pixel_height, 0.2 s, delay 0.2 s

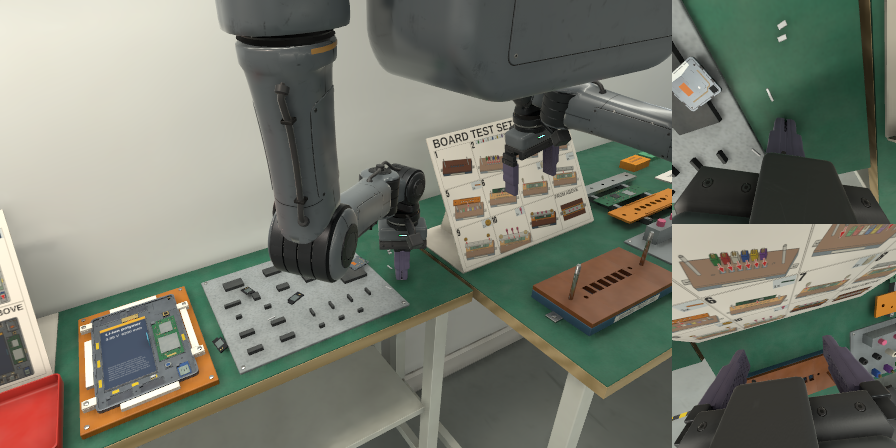R 393 413 881, 18 98 10, 89 -20 42, 94. L 109 577 793, 0 100 0, 100 0 -5, 2. Base. Camera 587, -3 49 87, 100 6 0

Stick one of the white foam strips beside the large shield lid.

R530177175 L400263030500500500504 B500500500
